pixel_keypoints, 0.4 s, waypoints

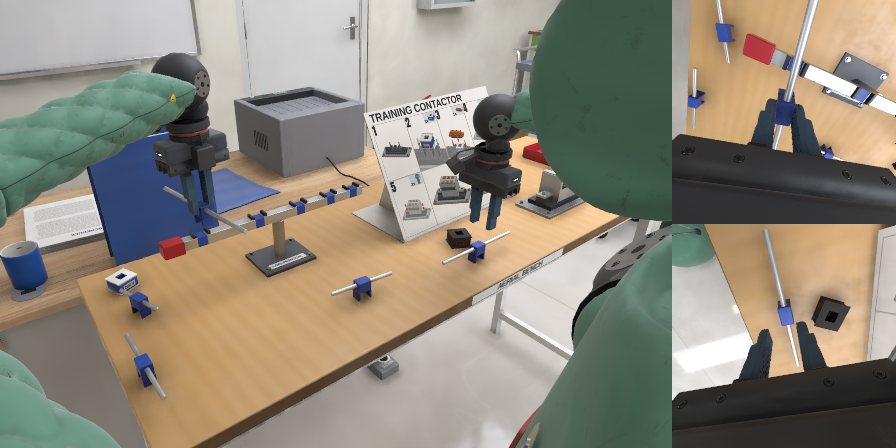R 297 -9 990, 1 88 48, -59 -38 71, 30. L -235 -34 852, 2 88 47, 70 -34 62, 19. Base. Camera 560, -2 -88 -47

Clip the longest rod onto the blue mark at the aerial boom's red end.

R653409500 L347363534364457523352462540 B500500500
